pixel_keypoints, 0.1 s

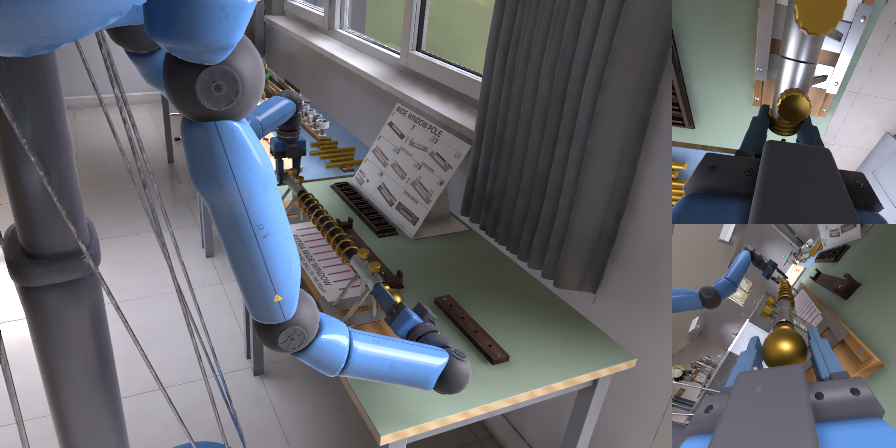R 107 151 1162, -38 -45 81, 64 50 58, 59. L -141 -134 1690, -4 89 46, -92 14 -36, 38. Base. Camera 781, 4 -88 -46

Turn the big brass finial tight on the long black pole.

R580664499538607505565614494 L452372500444432501460429499 B500500500
